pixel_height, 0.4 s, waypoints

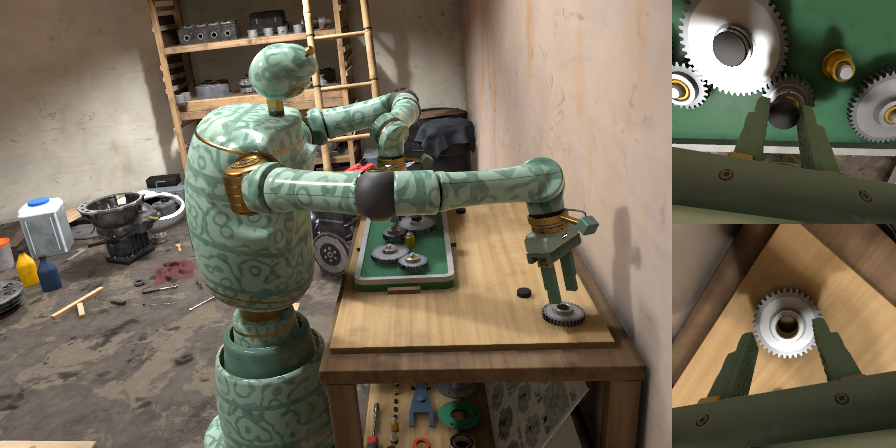R 359 549 952, 15 97 -17, -73 -1 -68, 52. L 92 521 1356, 0 100 0, -32 0 -95, 26. Base. Camera 617, -4 36 93, 99 11 0

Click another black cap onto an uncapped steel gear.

L393220082500501500474 B500500500
